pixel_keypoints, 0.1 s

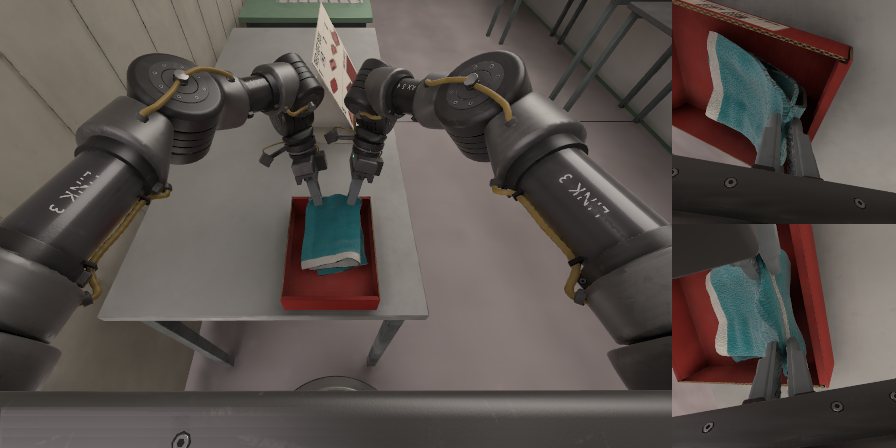R 39 -64 714, -23 81 54, -1 -56 83, 8. L -45 -63 713, 23 79 57, 0 -59 81, 8. Base. Head 0 55. Camera 1440, 0 -57 -82

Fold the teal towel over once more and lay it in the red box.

R528389512515459516514453507 L467390512481454506481460514 B500500500
